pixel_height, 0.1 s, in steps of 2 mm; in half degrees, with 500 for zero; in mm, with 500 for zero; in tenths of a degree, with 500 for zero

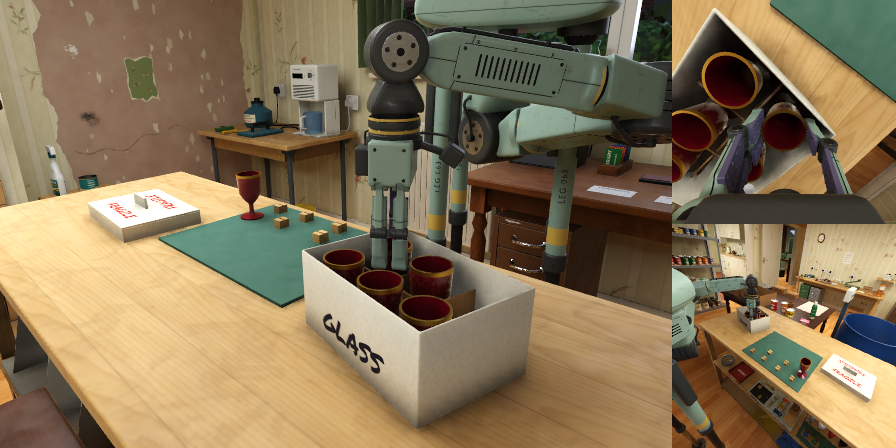R 69 248 596, 0 100 0, 24 0 97, 50. Base. Camera 1208, -1 34 94, 100 3 0

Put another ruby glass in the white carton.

R392246479500500500510 B500500500
